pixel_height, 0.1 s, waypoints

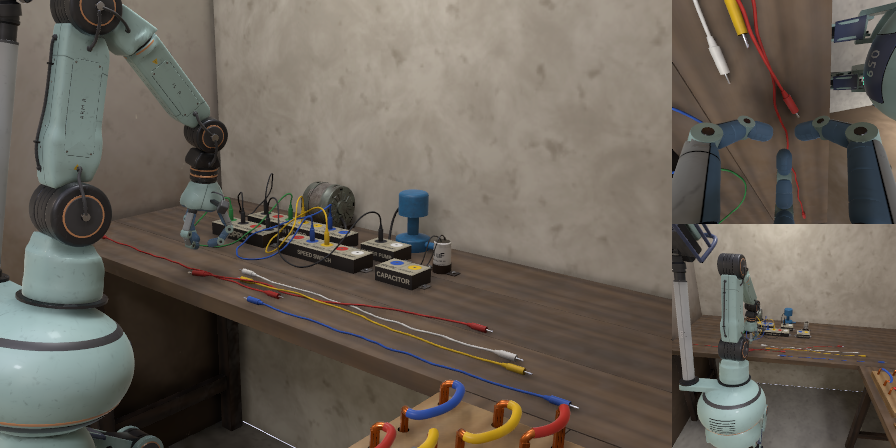R -300 496 1632, -10 99 4, -99 -9 -12, 27, tips 0 -22 133, 19 10 133, -19 11 132. Base. Camera 560, 0 26 96, 100 1 0

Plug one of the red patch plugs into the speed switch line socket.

R200248058500500500504t500497500i503502500m497502500 B500500500
